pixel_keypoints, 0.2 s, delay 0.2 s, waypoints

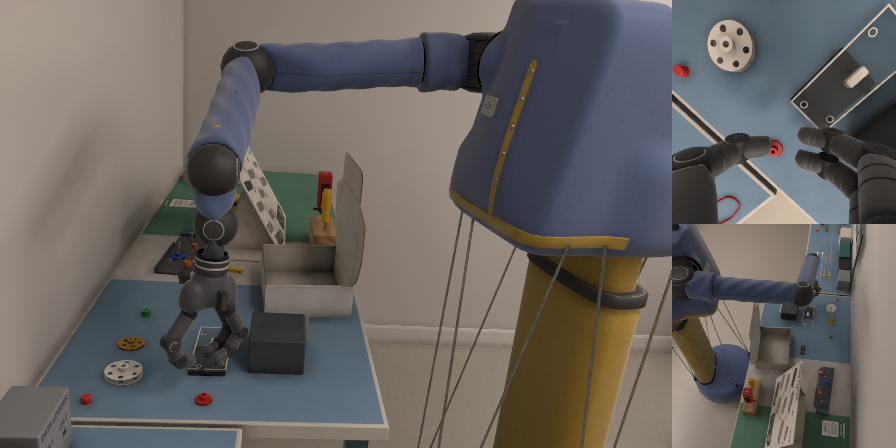R -247 252 1107, -15 95 26, 69 -8 72, 28, tips 0 -26 159, 15 25 160, -15 25 160. Camera 666, 8 -94 -32

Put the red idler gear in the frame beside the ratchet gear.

R367649453357746465380730464t500500500i500499499m500500499
